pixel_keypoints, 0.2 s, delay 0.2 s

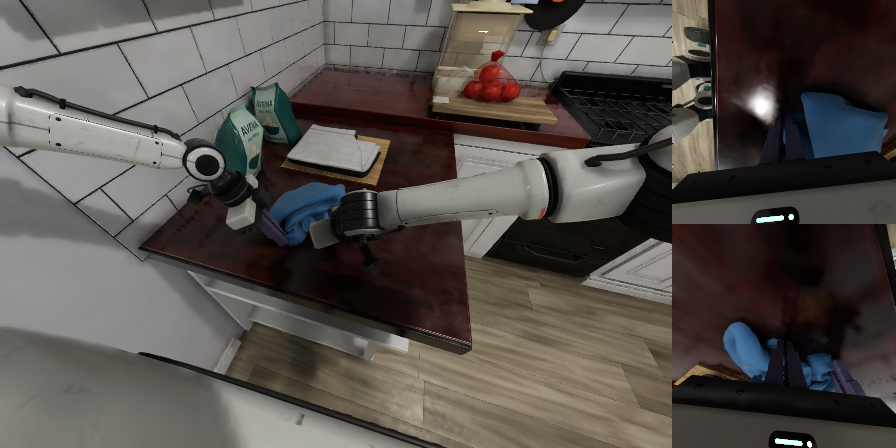R -16 34 578, -21 19 96, -92 29 -26, 3. L -138 38 575, 35 57 74, -17 -74 65, 6. Base. Head 14 49. Camera 1325, 0 -66 -75

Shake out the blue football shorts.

R516500402504517417496523412 L402463431434510435433518442 B500500500 E501499
